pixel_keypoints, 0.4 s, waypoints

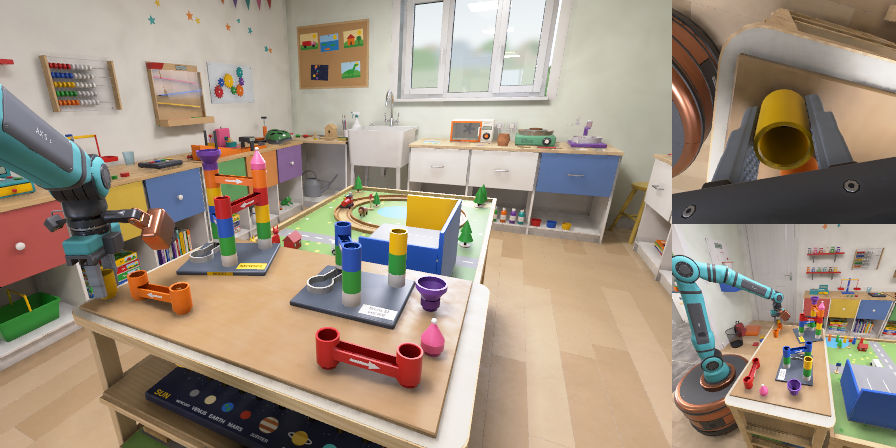R -467 127 734, 1 94 33, -4 -33 94, 34. Camera 1151, -2 -94 -33

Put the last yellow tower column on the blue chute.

R266446446277543455283530443
